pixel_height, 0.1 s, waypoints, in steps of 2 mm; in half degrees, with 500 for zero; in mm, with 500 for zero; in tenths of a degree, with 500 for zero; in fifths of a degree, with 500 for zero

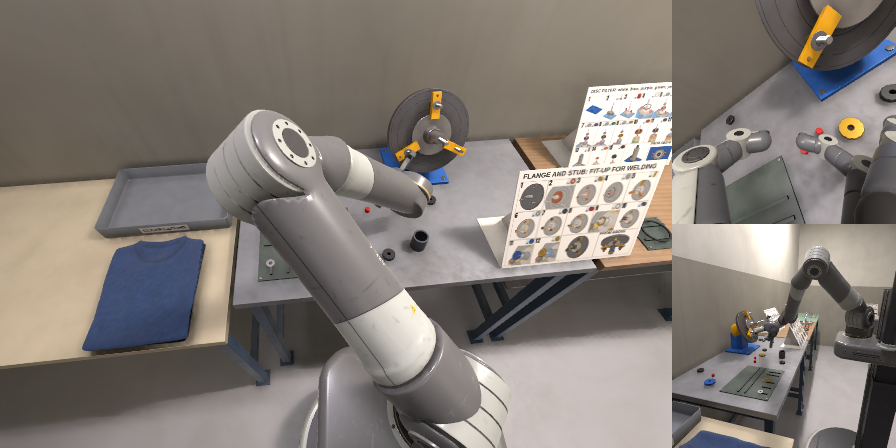R 131 669 656, -10 62 78, 82 49 -29, 29, tips 0 -27 158, 30 124 157, 0 25 160, -30 125 157. Base. Head 0 54. Camera 1694, 0 81 59, 100 0 0

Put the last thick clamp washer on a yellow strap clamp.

R373182510496487485499t500500500i500500500m500500500r500500500 B500500500
